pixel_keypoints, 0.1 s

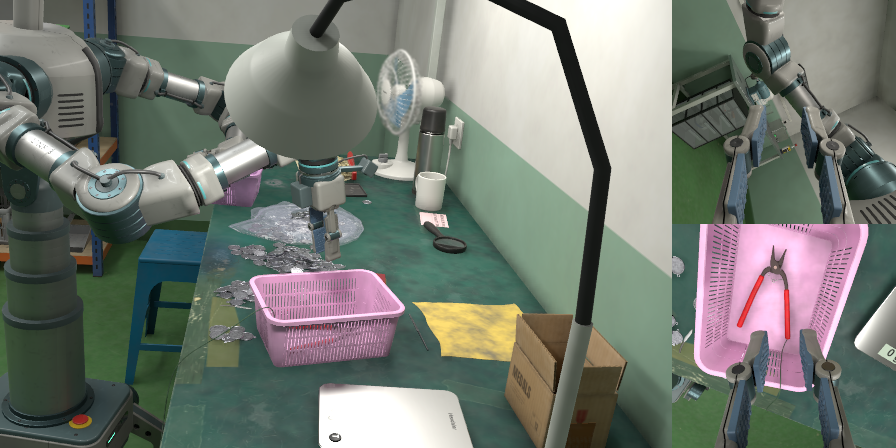R -17 39 1206, 7 89 44, 55 34 -77, 26. L -258 -105 1354, -14 9 -99, -27 -96 -5, 30. Camera 643, 8 -94 -34

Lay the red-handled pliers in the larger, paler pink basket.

R483436499 L382414500
